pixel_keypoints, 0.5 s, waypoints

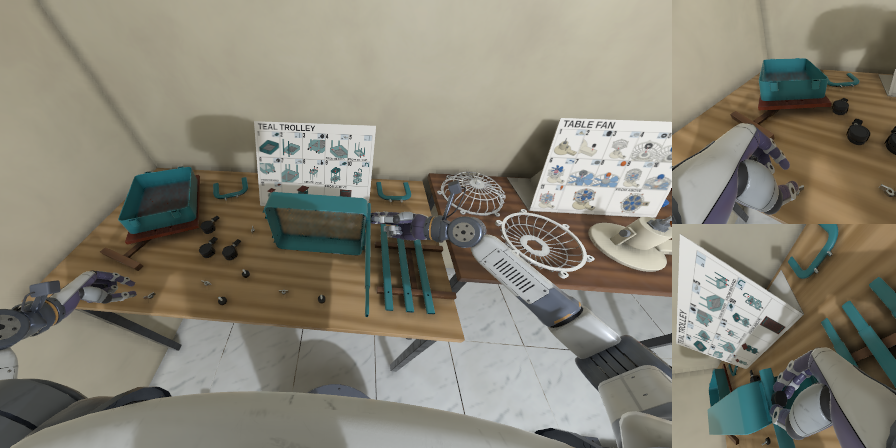R 111 -16 624, -100 -5 6, 6 -7 100, 14, tips 15 31 124, 24 60 125, 6 60 125, -10 43 56, -22 42 51. L -539 168 584, 43 31 85, 57 64 -52, 8, tips 15 -30 124, 16 -63 125, 6 -44 74, -10 -41 66, -21 -39 60. Base. Head 5 49. Camera 620, 0 -65 -76

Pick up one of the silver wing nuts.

R582494500538491511538490490t501510497i499495499m500495498r500500500l500500500 L247605578307616561306600566t500500500i500499500m500500500r500500500l500500500 B500500500 E500500
